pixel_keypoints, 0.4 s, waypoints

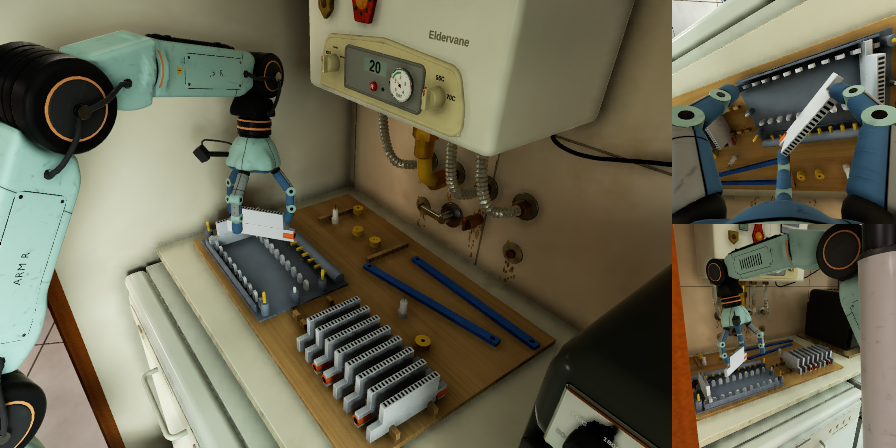R -155 -15 850, -7 94 32, 25 -29 92, 111, tips 0 -63 147, 56 31 146, -56 32 146. Base. Camera 580, 1 -85 -53

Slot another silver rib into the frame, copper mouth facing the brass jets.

R403381558419482572405461543t500500499i489499501m511498501 B500499500
